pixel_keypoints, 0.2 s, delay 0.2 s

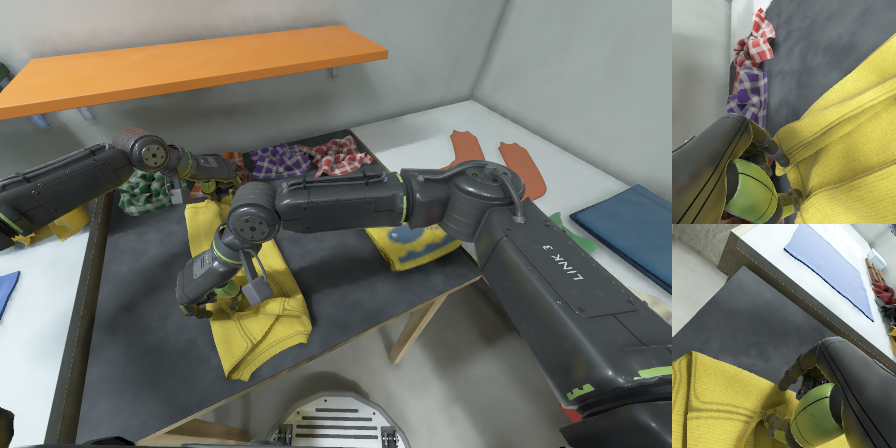R -204 150 456, -3 67 74, -94 24 -25, 15, tips 15 26 124, 16 67 125, 6 43 74, -10 40 66, -21 40 60. L -280 -75 659, -18 45 87, -81 44 -39, 14, tips 15 -26 124, 15 -68 125, 6 -43 74, -10 -41 65, -21 -40 59. Base. Camera 473, 0 -66 -75

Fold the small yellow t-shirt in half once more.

R349579481385627483369636486t500501500i499500500m500500501r500500501l500499500 L373411491376463488392452494i500500500m500500500r500500499l500500500 B500500500
